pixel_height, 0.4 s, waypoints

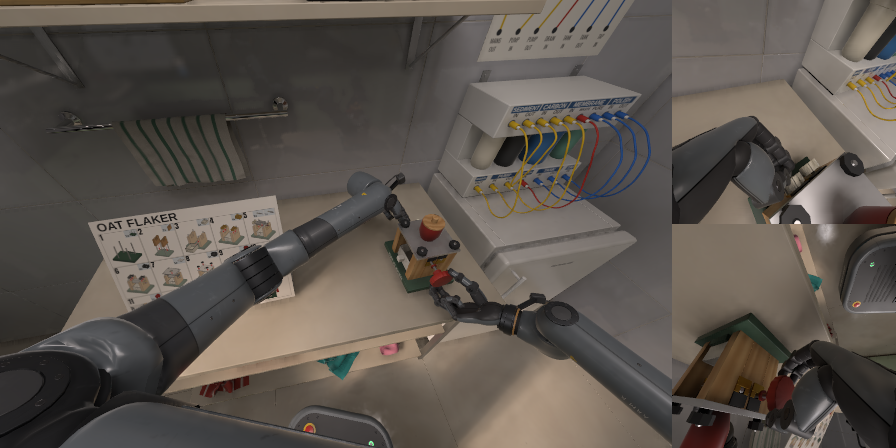R 283 546 308, -61 -21 76, -37 93 -4, 48, tips 17 14 124, 26 77 125, 6 79 125, -14 43 56. L 223 541 520, 65 67 -35, -11 -37 -92, 0, tips 16 -40 117, 24 -50 124, 6 -48 123, -14 -44 55. Base. Camera 649, 0 73 68, 100 0 0

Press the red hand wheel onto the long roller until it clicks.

R443279107501501501485t506545484i498476494m500477493r500500500 L404220109500500500500t504478489i499516491m500513491r500502504 B500500500
